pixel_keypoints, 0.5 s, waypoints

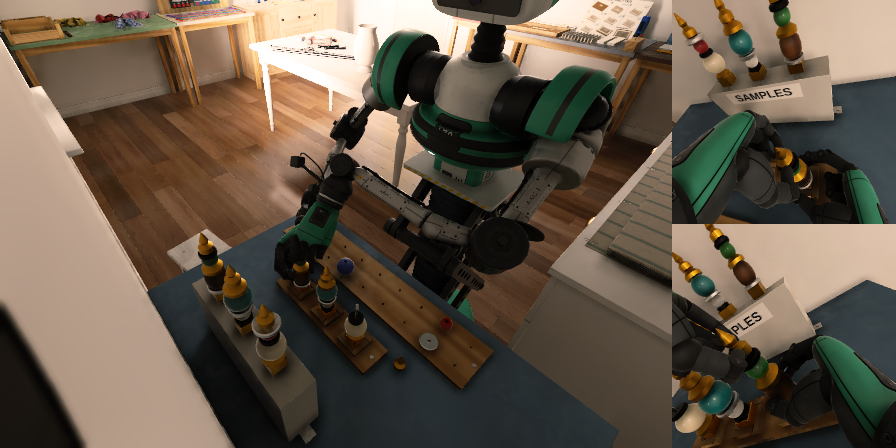R -88 116 834, 34 83 -44, -93 24 -27, 33, tips 15 20 124, 24 68 125, 7 69 125, -10 42 56, -22 42 51. L -83 68 785, -27 68 68, 35 -59 73, 14, tips 17 -27 107, 17 -67 108, 6 -43 74, -10 -40 66, -21 -39 60. Base. Camera 702, 1 -76 -66

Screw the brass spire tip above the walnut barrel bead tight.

R449508500470566498456573502t502529491i497486496m499486495r501500500l501499501 L474492495466540493461547507t501495497i502508497m500500498r500499498l500500498 B500500500
